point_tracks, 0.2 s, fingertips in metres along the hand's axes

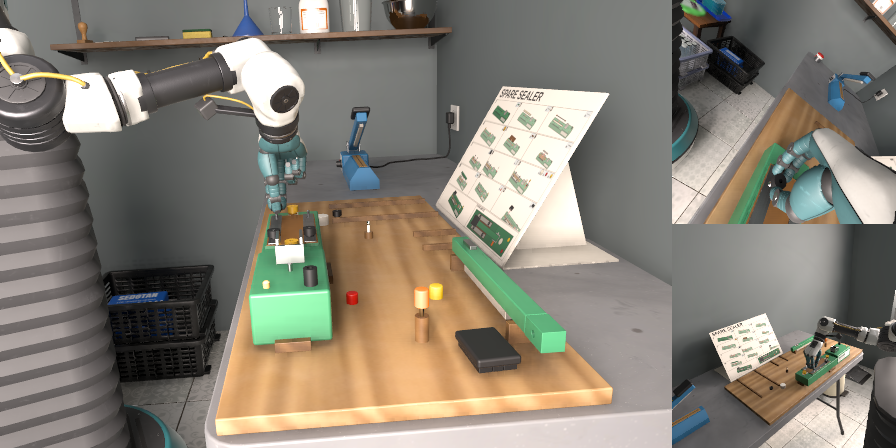R -101 -36 930, 5 96 27, -6 -27 96, 12, tips 15 32 124, 24 59 126, 6 59 125, -10 43 56, -22 42 51. Base. Camera 315, -5 -96 -27
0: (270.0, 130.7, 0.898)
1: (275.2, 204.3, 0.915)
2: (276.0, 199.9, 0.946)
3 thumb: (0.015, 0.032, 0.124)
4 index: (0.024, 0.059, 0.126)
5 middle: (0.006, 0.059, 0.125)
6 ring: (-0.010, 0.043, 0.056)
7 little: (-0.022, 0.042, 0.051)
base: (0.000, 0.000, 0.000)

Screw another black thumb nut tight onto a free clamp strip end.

0: (269.9, 134.0, 0.899)
1: (275.4, 206.5, 0.922)
2: (275.8, 203.7, 0.942)
3 thumb: (0.016, 0.039, 0.122)
4 index: (0.023, 0.055, 0.124)
5 middle: (0.006, 0.055, 0.124)
7 little: (-0.021, 0.041, 0.051)
